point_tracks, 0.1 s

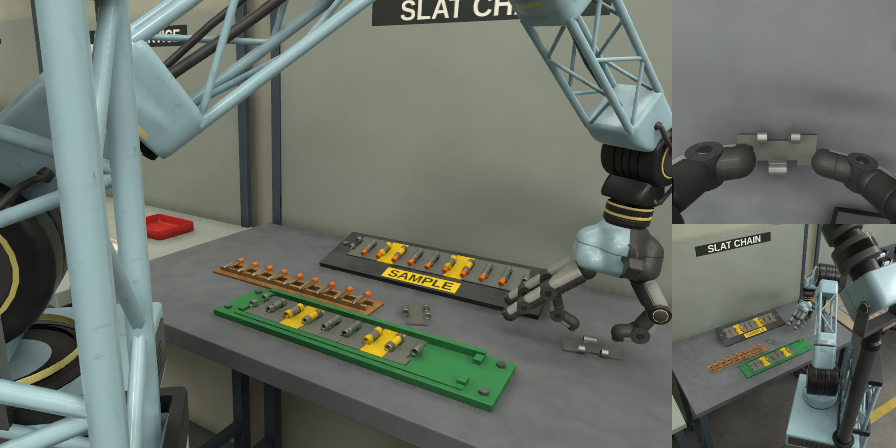R 393 165 776, -10 95 29, -93 -19 30, 43, tips 0 -34 157, 30 125 157, 0 32 160, -30 125 157. Camera 394, 2 -96 -26
0: (613.7, 258.1, 0.741)
1: (615.7, 336.6, 0.767)
2: (570.6, 325.9, 0.786)
3: (0.000, -0.034, 0.157)
4: (0.030, 0.125, 0.157)
5: (0.000, 0.032, 0.160)
6: (-0.030, 0.125, 0.157)

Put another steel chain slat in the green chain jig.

0: (613.6, 263.0, 0.742)
1: (615.7, 341.2, 0.768)
2: (570.7, 330.5, 0.787)
3: (0.000, -0.035, 0.158)
